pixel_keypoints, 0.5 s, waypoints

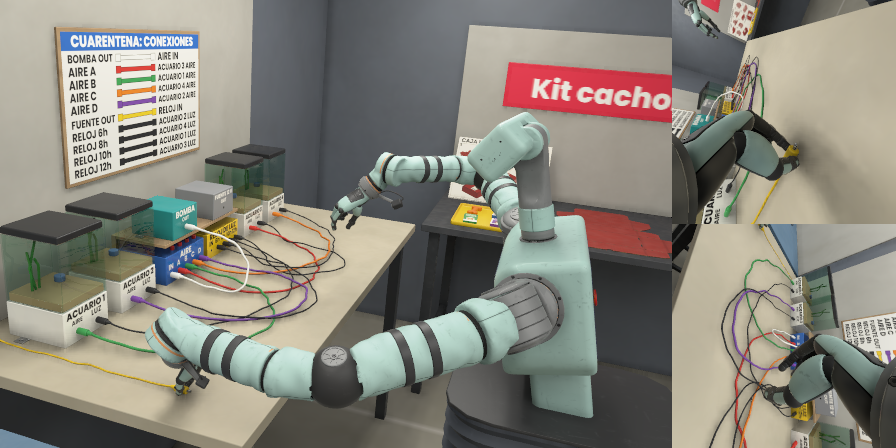R 15 6 1642, -25 74 63, -89 7 -44, 16, tips 13 19 105, 13 59 105, 5 37 62. L -289 310 1174, -38 84 39, -34 27 -90, 2, tips 13 -29 103, 13 -51 104, 5 -37 56. Base. Camera 1501, 7 -95 -30

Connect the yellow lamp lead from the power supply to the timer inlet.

R517450500512501501498503499t500500500i500500500m500500500 L369652493347728496353721491t502482494i503518493m500499497 B499500500
